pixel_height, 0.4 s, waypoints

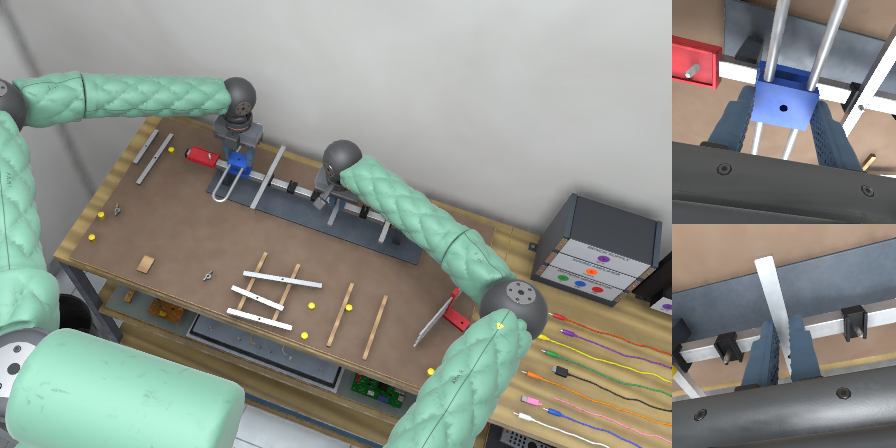R 94 1320 838, 2 100 7, -94 -1 34, 11. L -157 1305 960, -3 100 -9, 94 0 -33, 49. Camera 1455, 6 86 51, 100 -7 0

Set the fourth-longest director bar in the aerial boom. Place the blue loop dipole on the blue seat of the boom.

R336207122500500500489 L239161133500500500490
